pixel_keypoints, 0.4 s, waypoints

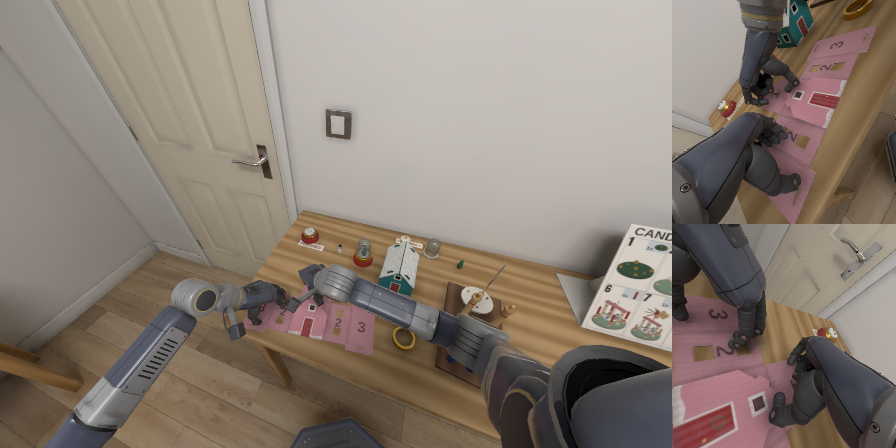R -77 212 695, -4 70 71, -56 -61 57, 29, tips 16 17 107, 16 77 107, 6 44 74, -10 40 66, -21 39 60. L -191 256 645, 1 74 67, -73 46 -51, 58, tips 15 -12 124, 21 -85 126, 4 -84 125, -12 -87 122, -27 -88 110. Base. Camera 1438, 0 -74 -67

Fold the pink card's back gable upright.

R478548549483593532477572545t500500500i499500501m500500500r500500500l500500500 L425600514420650507446620514t500502501i500499500m500499500r500500500l500500499 B500500500
